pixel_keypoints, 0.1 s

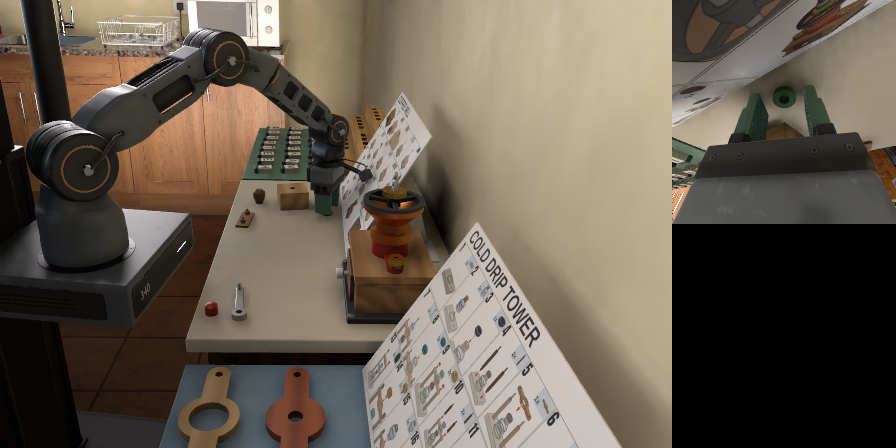R -22 -47 1380, -3 91 41, -31 38 -87, 46. Base. Camera 547, 3 -91 -41

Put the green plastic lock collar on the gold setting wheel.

R491405503491473490489478515 B500500500
